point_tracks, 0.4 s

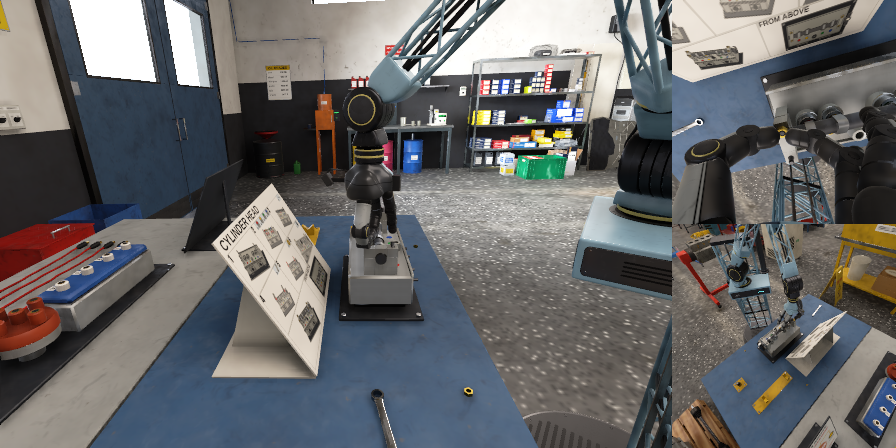R 72 40 757, 3 94 33, 35 -32 88, 6, tips 0 -17 158, 30 104 171, 0 12 160, -30 104 171. Base. Camera 465, -3 -94 -33
0: (368.2, 187.9, 0.718)
1: (366.4, 243.5, 0.746)
2: (369.6, 239.2, 0.769)
3: (0.000, -0.017, 0.158)
4: (0.030, 0.104, 0.171)
5: (0.000, 0.012, 0.160)
6: (-0.030, 0.104, 0.171)
base: (0.000, 0.000, 0.000)

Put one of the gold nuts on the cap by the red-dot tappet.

0: (368.8, 188.7, 0.716)
1: (364.6, 242.9, 0.753)
2: (372.7, 241.3, 0.760)
3: (0.000, -0.015, 0.157)
5: (0.000, 0.008, 0.158)
6: (-0.030, 0.105, 0.171)
